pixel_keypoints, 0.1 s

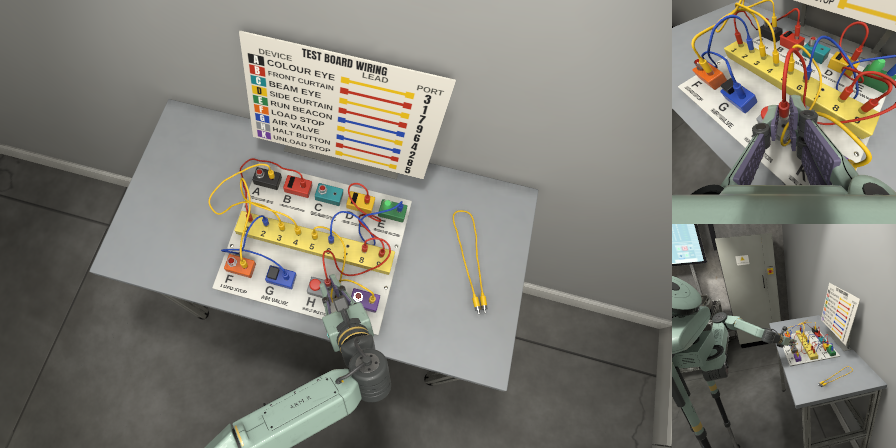R -12 140 1082, -29 -52 81, 93 -35 11, 13. Base. Camera 2020, -1 -34 -94

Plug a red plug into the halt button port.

R511654505488601504500593504
